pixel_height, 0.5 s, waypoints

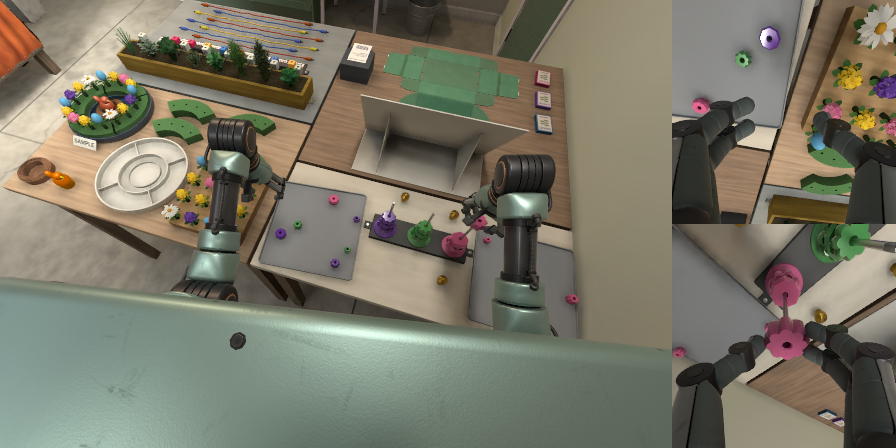R 355 623 310, 17 98 12, -54 0 84, 34, tips 0 -25 146, 12 26 147, -12 25 146. L -192 644 409, 1 99 12, -99 0 10, 54, tips 0 36 146, 12 -35 147, -12 -35 147. Base. Camera 815, 0 90 44, 100 0 0

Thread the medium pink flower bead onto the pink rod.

R478222183500500500485t500512497i500491498m500491498 L263190171500500500501t500500500i500500500m500499500 B500500500
